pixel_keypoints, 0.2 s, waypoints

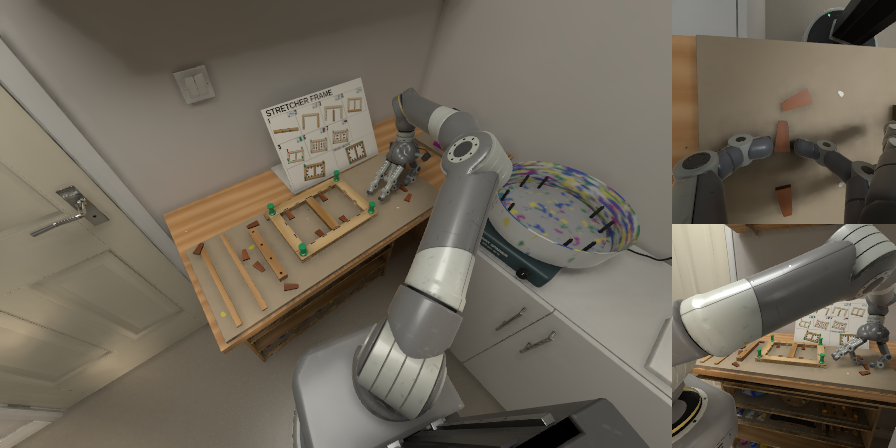R 242 -140 968, 7 81 58, -83 37 -42, 24, tips 0 -25 158, 30 124 157, 0 23 160, -30 124 157. Camera 690, 0 -63 -78

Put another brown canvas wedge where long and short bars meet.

R566396500567441497560444502t500506500i500500500m500495500r500499500
